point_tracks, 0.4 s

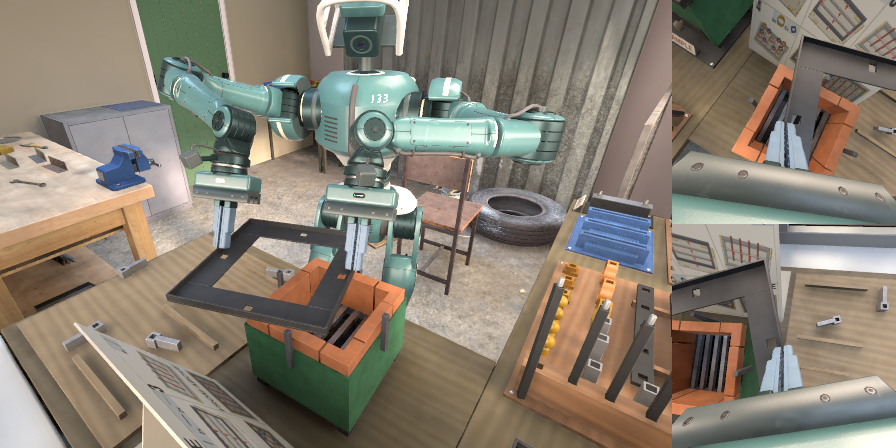R -206 31 645, -12 99 3, -95 -12 27, 3. L 30 62 577, -12 99 4, -95 -12 27, 3. Base. Camera 574, -2 -88 -48
0: (228.1, 173.9, 0.642)
1: (226.4, 240.9, 0.642)
2: (215.4, 239.3, 0.648)
10: (362.3, 187.3, 0.573)
11: (346.5, 260.2, 0.580)
12: (360.1, 262.3, 0.574)
base: (0.000, 0.000, 0.000)

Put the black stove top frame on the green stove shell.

0: (241.8, 172.5, 0.642)
1: (235.5, 239.1, 0.644)
2: (226.6, 237.0, 0.651)
10: (371.5, 193.6, 0.549)
11: (351.7, 268.4, 0.559)
12: (363.8, 271.3, 0.551)
